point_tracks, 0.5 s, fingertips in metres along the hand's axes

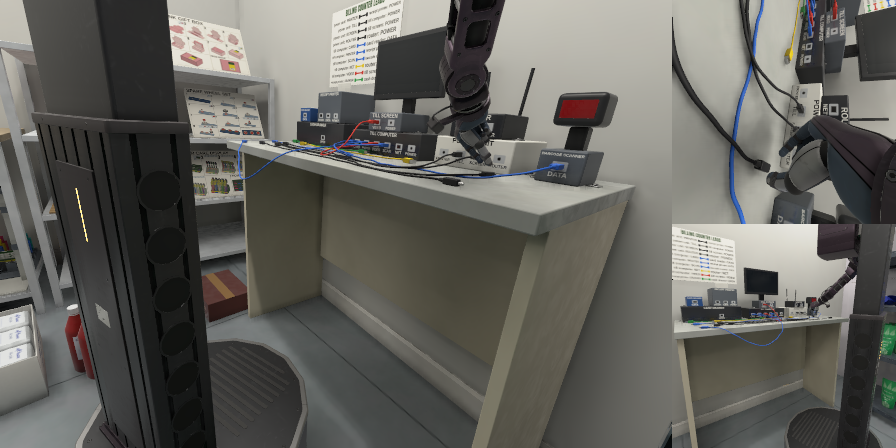R 300 -132 626, 60 76 23, 2 -31 95, 13, tips 12 21 105, 13 58 106, 5 36 62, -8 33 55, -18 33 50. Base. Camera 939, 6 -95 -31
0: (451.8, 108.2, 0.598)
1: (485.6, 159.3, 0.610)
2: (478.4, 157.5, 0.642)
3 thumb: (0.012, 0.021, 0.105)
4 index: (0.013, 0.058, 0.106)
5 middle: (0.005, 0.036, 0.062)
6 ring: (-0.008, 0.033, 0.055)
7 little: (-0.018, 0.033, 0.050)
base: (0.000, 0.000, 0.000)

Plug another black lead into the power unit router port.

0: (452.6, 107.3, 0.593)
1: (486.2, 158.6, 0.609)
2: (478.3, 156.8, 0.640)
3 thumb: (0.013, 0.021, 0.105)
4 index: (0.013, 0.058, 0.105)
